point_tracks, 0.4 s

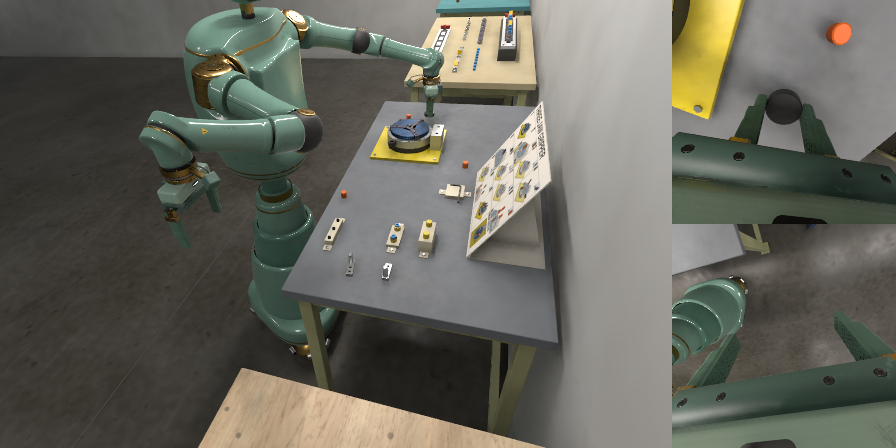R -288 0 888, 10 77 63, -32 62 -72, 110. L 385 -462 1709, 10 77 63, 6 -64 77, 40. Base. Camera 805, -10 -77 -63
0: (181.8, 175.5, 0.813)
1: (216.1, 204.8, 0.935)
2: (182.7, 242.9, 0.842)
10: (429.7, 82.0, 1.633)
11: (427.8, 107.6, 1.732)
12: (429.3, 113.8, 1.686)
base: (0.000, 0.000, 0.000)

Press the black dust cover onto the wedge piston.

0: (181.5, 175.6, 0.813)
1: (215.9, 204.9, 0.935)
2: (182.4, 242.9, 0.842)
10: (419.7, 71.5, 1.532)
11: (418.2, 99.9, 1.626)
12: (419.3, 105.2, 1.588)
